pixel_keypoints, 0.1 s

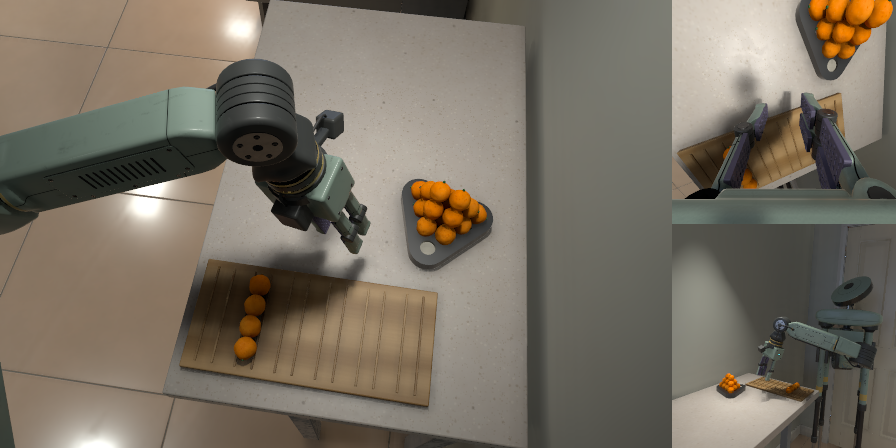R 3 4 680, 29 40 87, 88 26 -41, 39. Camera 713, 0 -43 -90

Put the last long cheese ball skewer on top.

R452439502455513493498528502
